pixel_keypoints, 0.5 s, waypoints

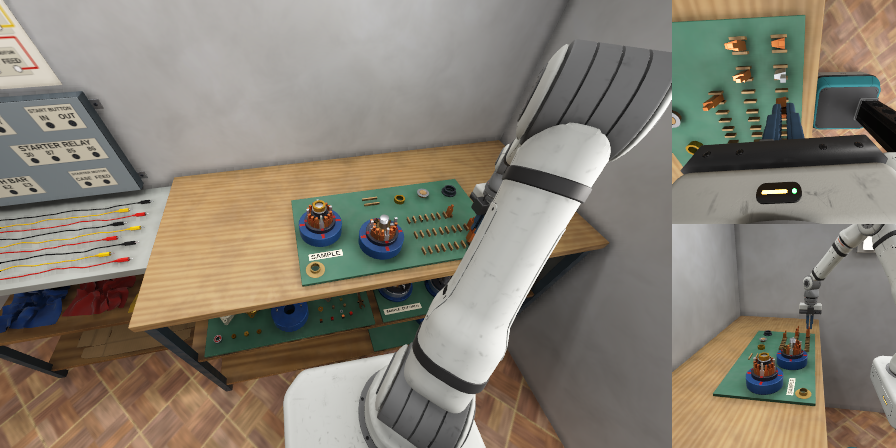R 396 12 776, -1 67 75, 24 73 -65, 6. Base. Camera 680, 0 -67 -74

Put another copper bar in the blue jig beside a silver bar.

R645407405624462411630467422 B500500500
